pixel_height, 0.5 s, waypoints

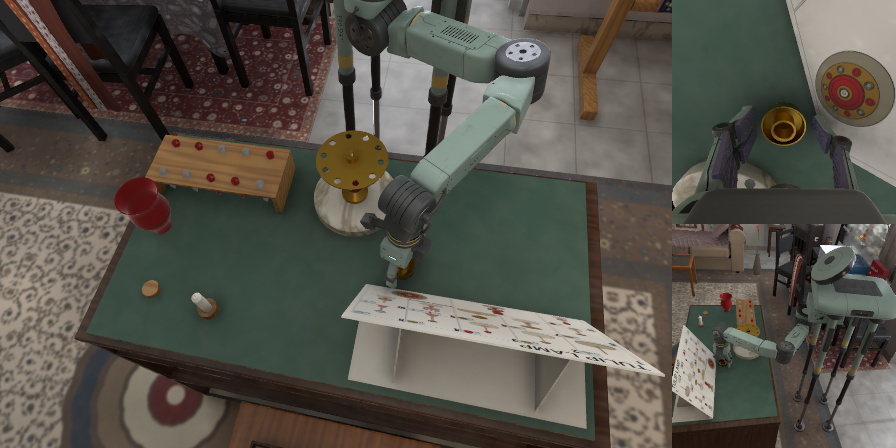R 56 879 376, 0 100 0, -53 0 -85, 72. Base. Camera 920, -8 88 48, 100 9 0

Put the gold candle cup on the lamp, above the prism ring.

R401264041500500500474 B500500500
